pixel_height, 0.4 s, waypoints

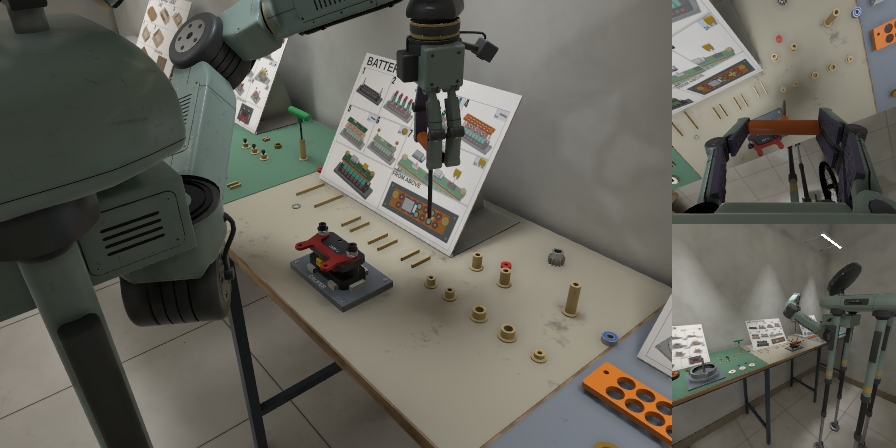R 120 316 728, 1 100 1, 19 0 -98, 83. Base. Camera 572, -3 52 86, 100 5 0

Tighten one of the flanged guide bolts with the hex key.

R326136254499447501489 B500500500
